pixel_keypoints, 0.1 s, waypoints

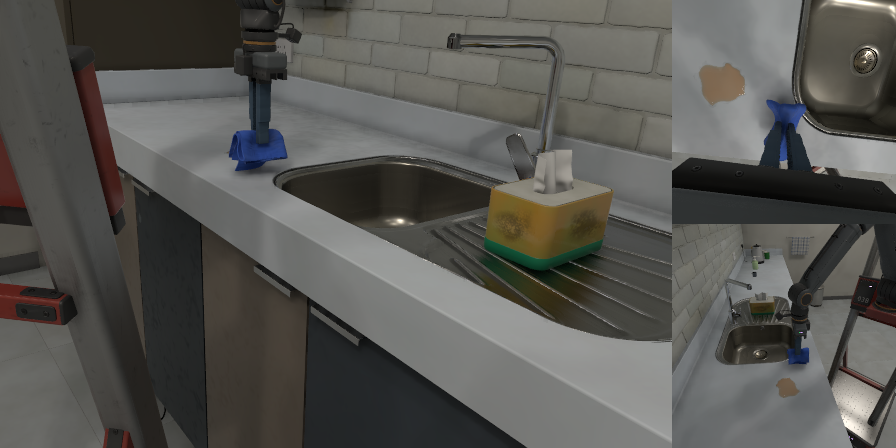R -153 -176 1207, -4 94 34, 59 30 -75, 10. Camera 1193, 5 -94 -35

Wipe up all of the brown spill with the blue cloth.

R421280541419366539424369543
